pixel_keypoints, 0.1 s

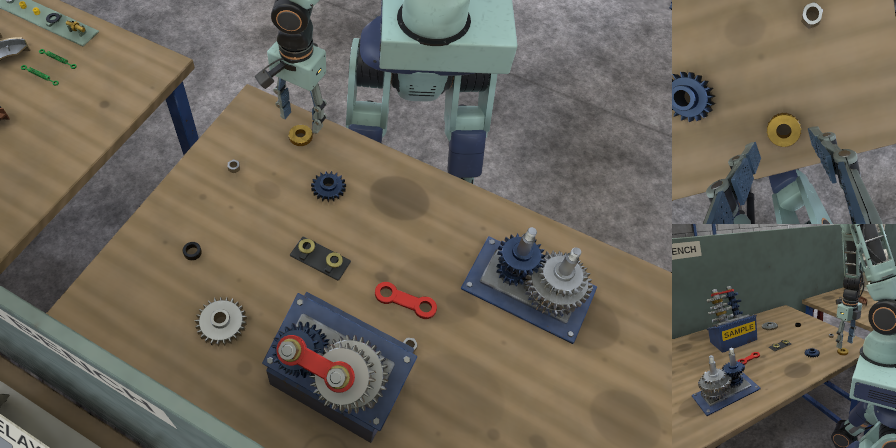R -72 -225 1391, 1 53 85, -86 -43 27, 66. Base. Camera 1131, 0 -52 -85

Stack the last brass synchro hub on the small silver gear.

R460283506481356505446332505 B500500500
